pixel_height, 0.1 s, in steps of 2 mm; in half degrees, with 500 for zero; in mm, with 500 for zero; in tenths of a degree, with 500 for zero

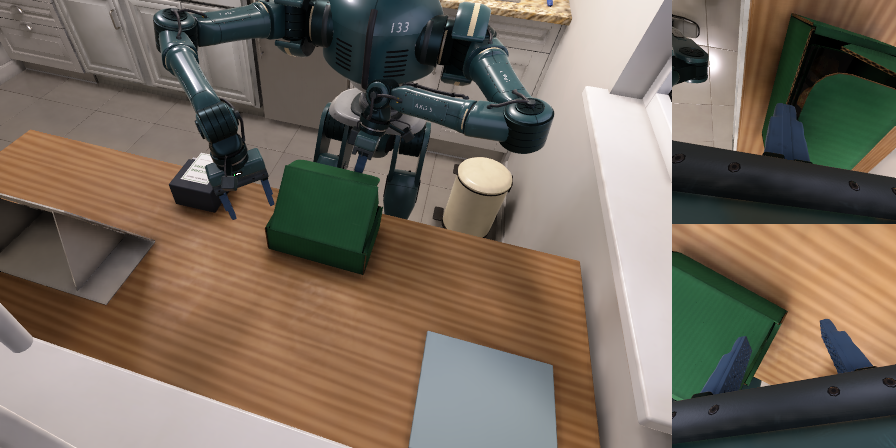R -166 647 617, 18 98 -5, -92 15 -37, 75. L 71 682 761, -22 95 -24, -26 -29 -92, 0. Base. Camera 1621, 2 75 66, 100 -3 0

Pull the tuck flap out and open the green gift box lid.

R240191490495468504500 L356172480501500500501 B500500500
